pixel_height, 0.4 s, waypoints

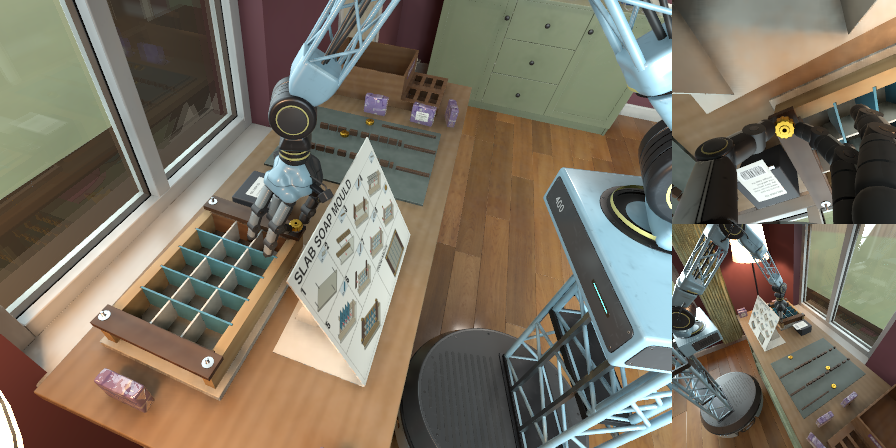R -55 605 591, -1 100 0, -75 0 -66, 23, tips 0 -24 175, 30 95 177, 0 23 177, -30 95 176. Base. Camera 726, 4 72 70, 100 -6 0

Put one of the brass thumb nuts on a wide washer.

R296220121499553501485t500510497i500500500m500484495r500500500 B500500500
